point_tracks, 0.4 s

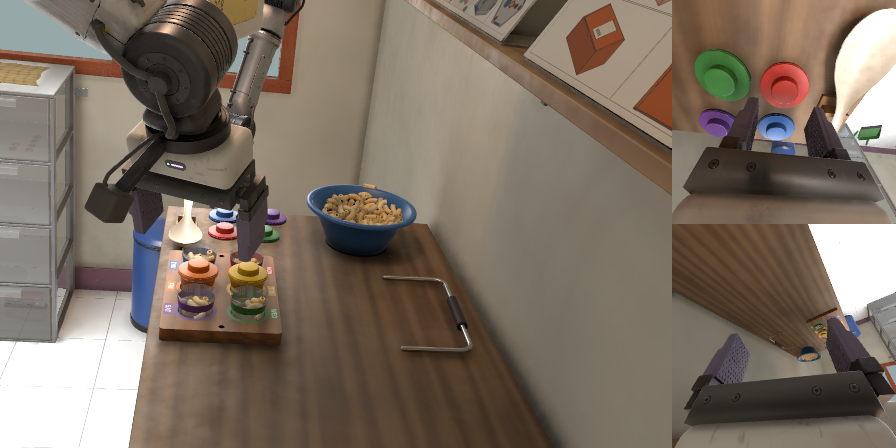R -126 1 736, -3 76 65, -94 -24 24, 94. L -247 -50 1829, -13 91 38, -98 -7 -16, 57. Base. Camera 775, 13 -91 -39
0: (186.3, 113.0, 0.659)
1: (255.1, 239.3, 0.723)
2: (142.9, 209.8, 0.750)
10: (231.0, 151.2, 1.783)
11: (209.6, 199.8, 1.823)
12: (243.6, 202.4, 1.835)
base: (0.000, 0.000, 0.000)

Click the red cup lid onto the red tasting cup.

0: (186.4, 112.5, 0.658)
1: (255.2, 239.1, 0.722)
2: (143.0, 209.6, 0.749)
10: (229.8, 164.9, 1.794)
11: (208.6, 212.8, 1.834)
12: (242.5, 215.3, 1.847)
